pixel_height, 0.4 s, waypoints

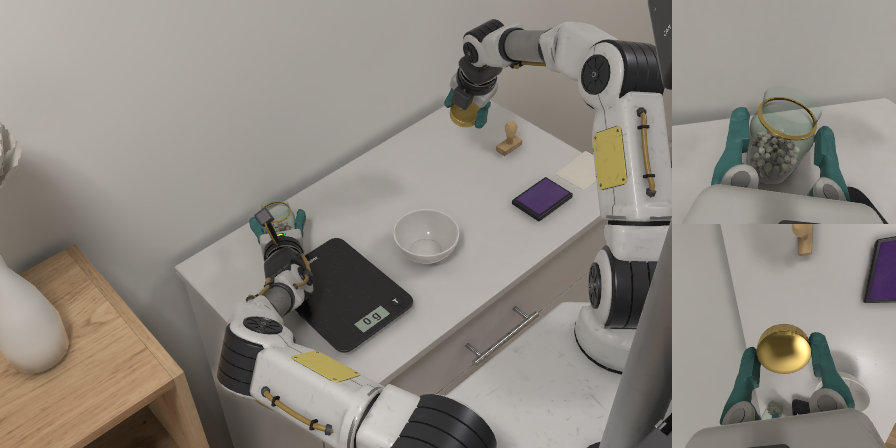R 182 928 1211, -10 94 33, 75 29 -59, 54. L -174 1049 1065, -16 15 97, 99 0 17, 72. Camera 1113, -4 71 71, 100 6 0

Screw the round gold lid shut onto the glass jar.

R465109185500500500491 L277220060500500500483
